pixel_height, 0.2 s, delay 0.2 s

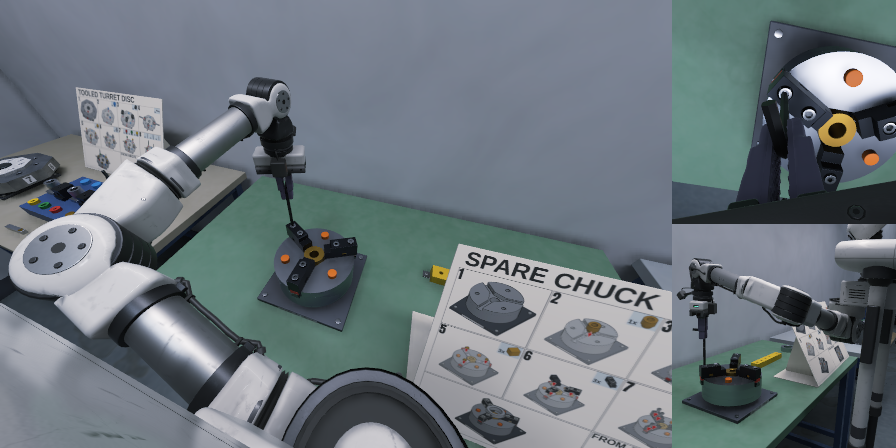R -127 349 474, 0 100 0, 100 0 7, 8. Base. Camera 613, 0 70 72, 100 0 0

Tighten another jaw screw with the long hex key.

R285193265500392499492 B500500500
